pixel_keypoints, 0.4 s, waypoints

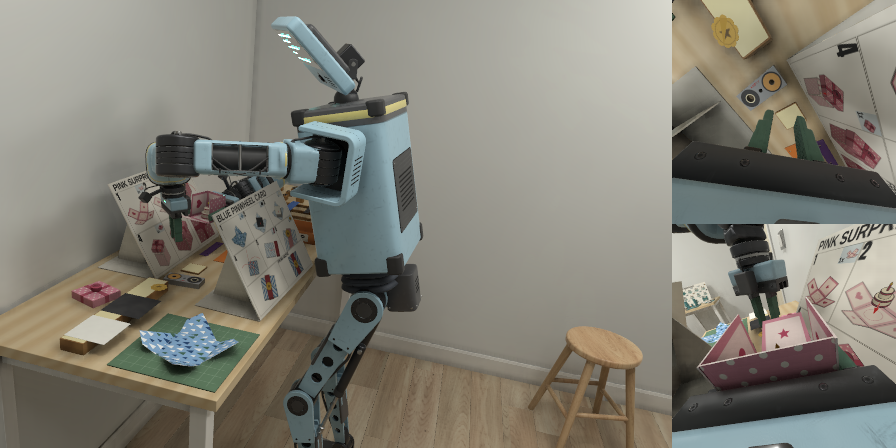R -422 -33 1744, -51 36 -78, -86 -24 45, 79. L -462 33 1618, -2 94 34, -51 -30 80, 30. Base. Camera 727, 11 -94 -32

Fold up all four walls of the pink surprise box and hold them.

R391464500376487501355477499 L338457500338511500343520500 B491545532
